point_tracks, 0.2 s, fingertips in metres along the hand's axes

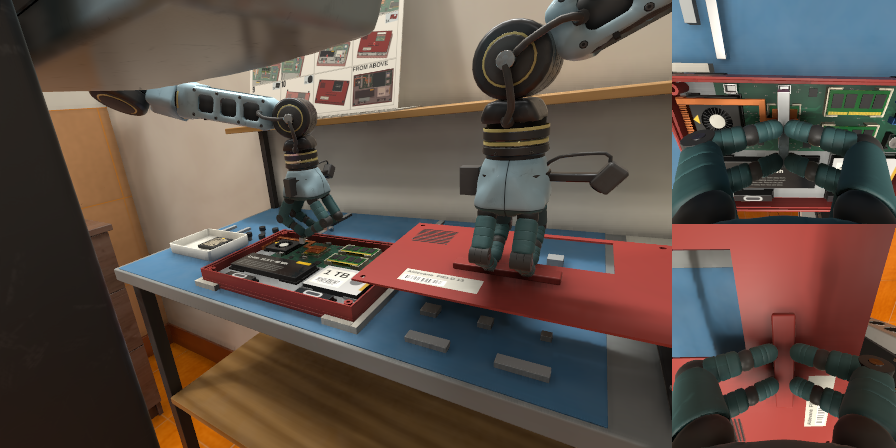R 194 57 403, 11 95 30, -57 31 -76, 9, tips 19 -13 108, 19 13 109, -19 13 109, -19 -13 109. L -45 25 690, 12 95 30, 82 8 -57, 1, tips 19 8 109, 19 -9 108, -19 -9 108, -19 8 108. Base. Camera 1073, -11 -95 -30
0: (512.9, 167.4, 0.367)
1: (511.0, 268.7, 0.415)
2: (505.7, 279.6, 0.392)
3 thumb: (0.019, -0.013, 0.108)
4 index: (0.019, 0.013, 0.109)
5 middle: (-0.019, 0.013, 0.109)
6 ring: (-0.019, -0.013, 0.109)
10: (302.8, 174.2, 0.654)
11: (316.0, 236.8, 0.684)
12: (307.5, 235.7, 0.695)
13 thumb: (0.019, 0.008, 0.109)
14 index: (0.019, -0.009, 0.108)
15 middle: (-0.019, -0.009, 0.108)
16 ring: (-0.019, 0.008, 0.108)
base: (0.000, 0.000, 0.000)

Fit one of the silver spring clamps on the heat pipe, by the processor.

0: (512.9, 166.9, 0.367)
1: (510.2, 269.9, 0.411)
2: (506.6, 277.3, 0.396)
3 thumb: (0.019, 0.002, 0.095)
4 index: (0.019, -0.009, 0.087)
5 middle: (-0.019, -0.009, 0.084)
6 ring: (-0.019, 0.009, 0.085)
10: (302.5, 178.3, 0.654)
11: (315.5, 240.7, 0.684)
12: (307.3, 239.6, 0.695)
13 thumb: (0.019, 0.005, 0.107)
14 index: (0.019, -0.005, 0.105)
15 middle: (-0.019, -0.004, 0.105)
16 ring: (-0.019, 0.004, 0.106)
